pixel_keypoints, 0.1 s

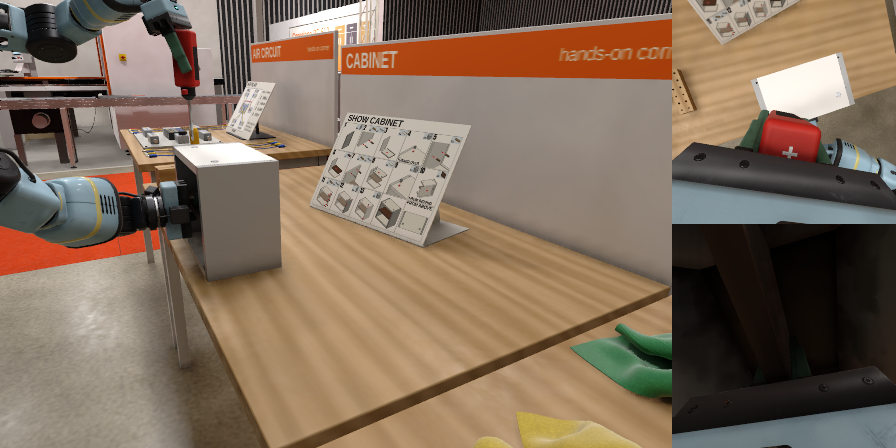R -239 -42 921, 89 -14 43, 2 -94 -33, 16. L -302 -325 889, 34 89 30, -3 33 -94, 42. Base. Camera 1139, 1 -94 -33

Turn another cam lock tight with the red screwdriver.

R328481499387475496387462502 L326167497348257502358258492 B500500500
